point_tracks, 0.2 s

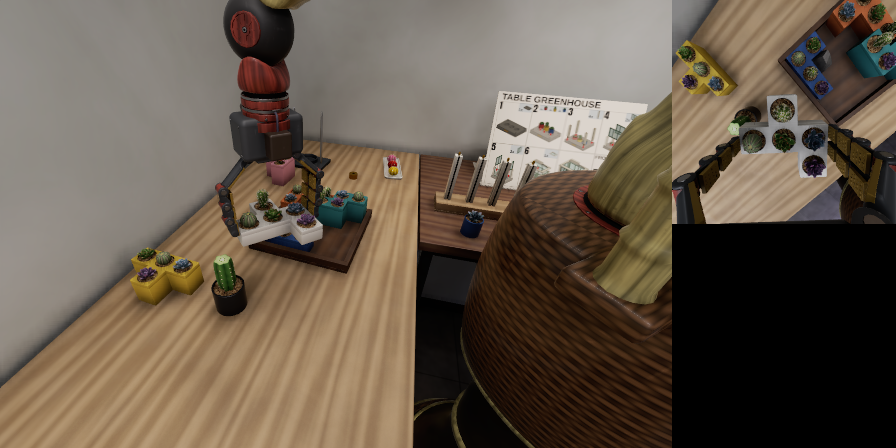R -105 -6 528, -5 83 56, 84 -27 47, 124. Base. Camera 464, 4 -82 -57
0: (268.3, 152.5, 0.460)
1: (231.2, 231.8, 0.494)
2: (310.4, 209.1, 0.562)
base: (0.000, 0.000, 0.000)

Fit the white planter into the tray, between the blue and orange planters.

0: (277.9, 141.7, 0.511)
1: (245.2, 208.2, 0.562)
2: (315.8, 199.9, 0.598)
